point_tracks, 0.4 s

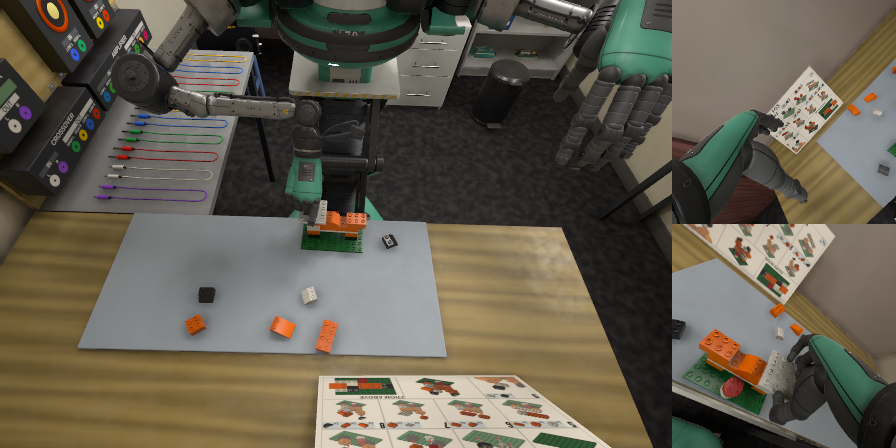R -53 -32 747, -4 54 84, -5 84 -54, 33, tips 15 14 109, 16 79 109, 6 45 63, -10 43 56, -22 41 51. L 280 -124 384, -3 53 85, 28 -81 51, 96, tips 15 12 123, 21 -106 124, 4 -106 125, -13 -107 122, -28 -104 102. Base. Camera 739, 3 -53 -85
0: (311.3, 176.0, 0.646)
1: (313.5, 200.5, 0.762)
2: (311.5, 218.9, 0.733)
3: (0.015, 0.014, 0.109)
4: (0.016, 0.079, 0.109)
5: (0.006, 0.045, 0.063)
6: (-0.010, 0.043, 0.056)
7: (-0.022, 0.041, 0.051)
10: (653.1, 13.2, 0.282)
11: (561.3, 92.1, 0.414)
12: (570.3, 154.2, 0.355)
13: (0.015, 0.012, 0.123)
14: (0.021, -0.106, 0.124)
15: (0.004, -0.106, 0.125)
16: (-0.013, -0.107, 0.122)
17: (-0.028, -0.104, 0.102)
base: (0.000, 0.000, 0.000)

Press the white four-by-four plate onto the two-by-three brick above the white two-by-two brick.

0: (310.8, 177.4, 0.656)
1: (314.4, 204.8, 0.767)
2: (312.8, 217.5, 0.746)
3: (0.016, 0.024, 0.107)
4: (0.017, 0.070, 0.107)
6: (-0.010, 0.043, 0.057)
10: (653.2, 13.4, 0.282)
11: (561.4, 92.2, 0.414)
12: (570.4, 154.3, 0.355)
